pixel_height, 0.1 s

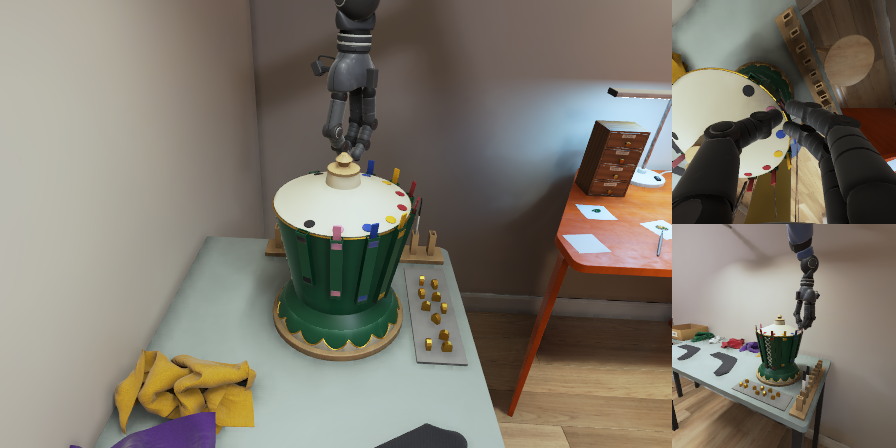R 32 323 805, -2 100 -7, 59 7 80, 1, tips 0 -13 176, 15 11 178, -15 9 177. Base. Camera 619, 1 52 85, 100 -3 0

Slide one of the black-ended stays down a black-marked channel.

R353135320500510498511t500495501i500506500m500507501 B500500500
